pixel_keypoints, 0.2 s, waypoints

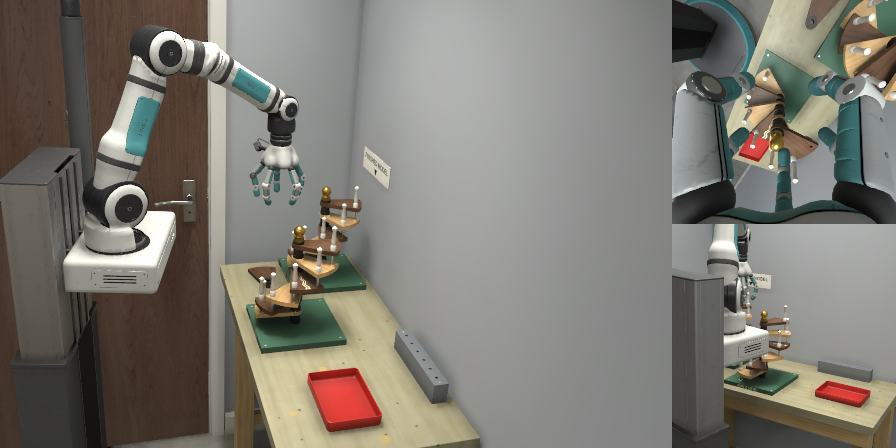R -163 -84 1899, -7 92 39, 99 12 -10, 98, tips 0 -62 147, 53 -17 147, 32 44 147, -32 44 147, -53 -17 147. Base. Camera 1017, 7 -92 -38

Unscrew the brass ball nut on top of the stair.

R448399493432454501461465485t500508500i489503500m493491500r507491500l511503500 B500500500
